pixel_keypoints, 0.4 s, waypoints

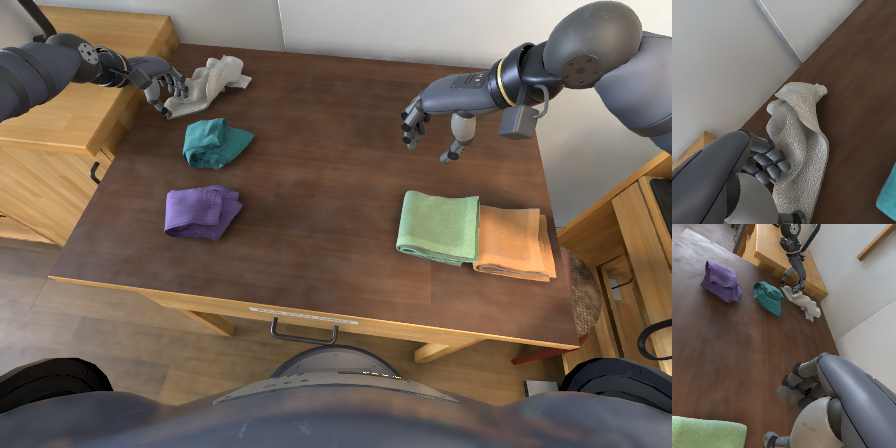R 144 -116 504, 0 47 88, -82 -51 27, 40, tips 15 20 124, 21 74 125, 4 75 125, -12 75 122, -28 77 110. L -367 -277 746, 3 39 92, -37 86 -35, 43, tips 15 -18 125, 21 -76 125, 4 -76 125, -13 -77 122, -27 -79 109. Base. Head 0 62. Camera 1347, 0 -47 -88

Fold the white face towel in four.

R617285503611399501574372503t500500500i501500500m500500500r500500500l500500500 L310252509334331509346306504t500495500i500505500m500505500r500505500l500504500 B500500500
